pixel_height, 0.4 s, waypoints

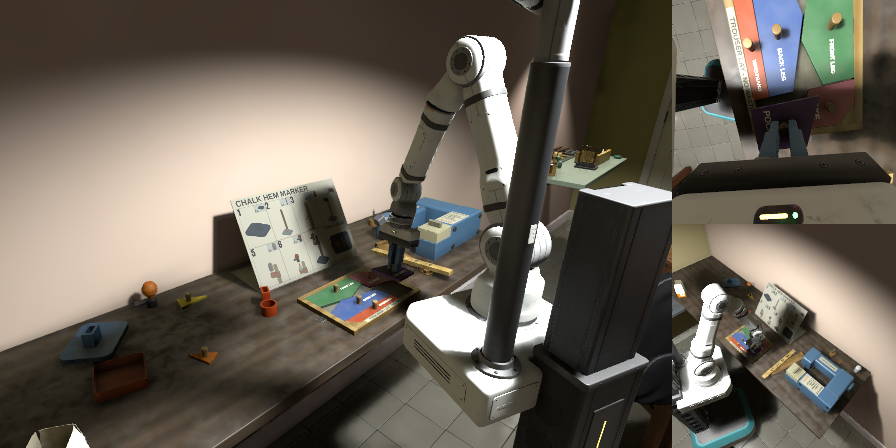R 173 535 1064, -10 99 -10, -67 1 74, 13. Base. Camera 618, 0 36 93, 100 -1 0

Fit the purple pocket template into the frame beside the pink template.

R393275055500498501495 B500500500
